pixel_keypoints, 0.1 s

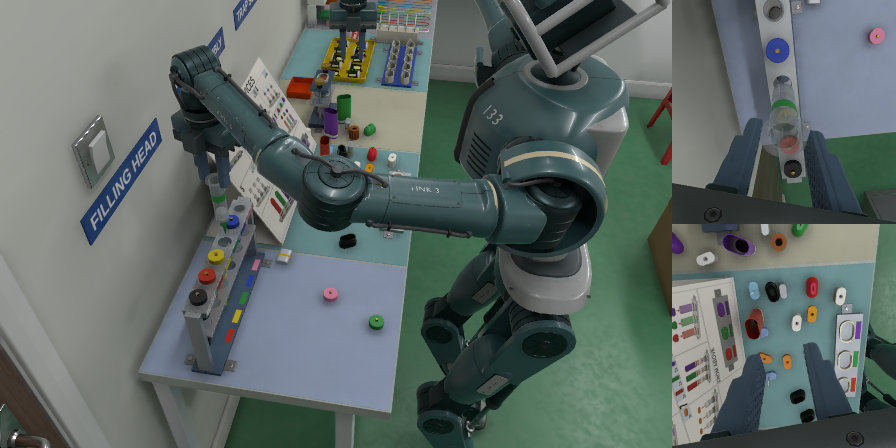R 40 -421 1430, 0 72 69, 100 -1 0, 32. L -217 -86 1032, -1 73 68, 87 35 -36, 35. Base. Camera 991, 0 -73 -69

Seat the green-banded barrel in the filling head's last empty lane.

R516174499505245499526245499 L370344505390436505368424503 B500500500
